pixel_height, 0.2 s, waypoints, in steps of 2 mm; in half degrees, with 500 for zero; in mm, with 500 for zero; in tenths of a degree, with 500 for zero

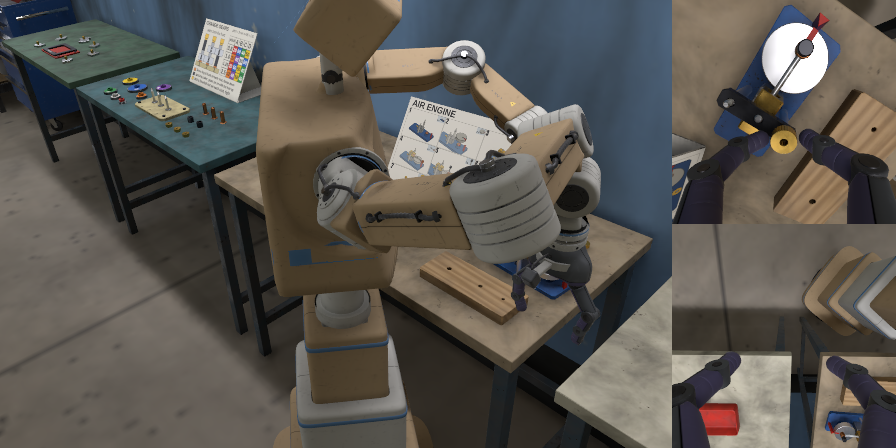R 284 637 669, 0 100 0, -63 0 77, 80, tips 0 -49 146, 0 48 147. L 388 835 1137, 0 100 0, -30 0 -95, 27, tips 0 22 146, 0 -22 146. Base. Camera 1794, -4 55 83, 100 7 0

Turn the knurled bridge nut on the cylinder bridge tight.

R548318578501500500501t500500500i500500500 L521243479500444500501t500499500i500500500
